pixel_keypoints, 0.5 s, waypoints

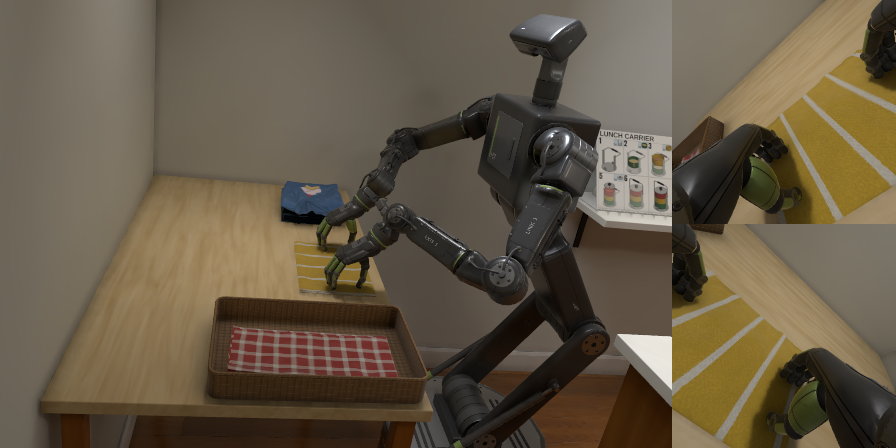R 2 65 1717, -13 91 39, -97 -5 -22, 52, tips 15 13 124, 21 80 125, 4 80 126, -12 81 122, -28 83 109. L 27 149 1523, -13 92 37, 99 10 10, 51, tips 15 -14 125, 21 -80 125, 4 -80 125, -13 -81 122, -28 -82 109. Base. Camera 722, 13 -92 -38

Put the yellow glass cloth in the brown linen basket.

R523478506529535506505533506t500500500i500500500m500500499r500500500l500500500 L536525506544590506515586506t500501500i500500500m500500500r500501500l500500500 B500500500
